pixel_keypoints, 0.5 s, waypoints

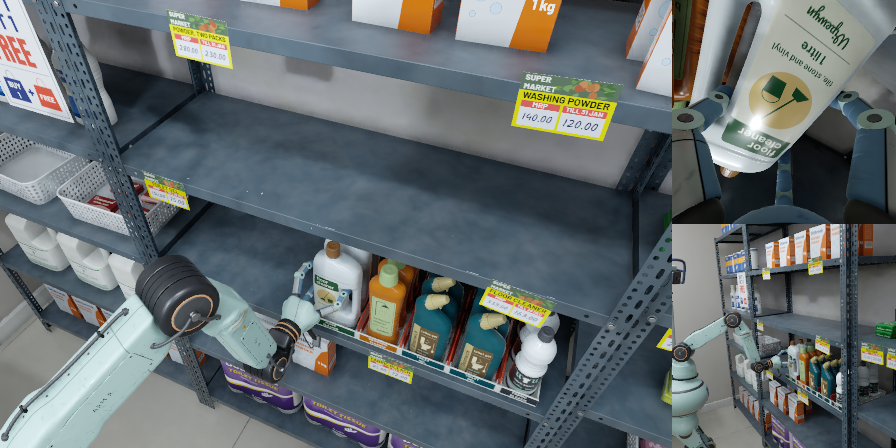R -34 143 1201, 47 -62 63, -88 -31 35, 104, tips 0 -68 147, 50 30 147, -47 27 147. Base. Camera 1071, 0 -72 -69

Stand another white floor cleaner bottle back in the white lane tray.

R461639498504596501465574496t500507501i498497500m505492500 B500500500
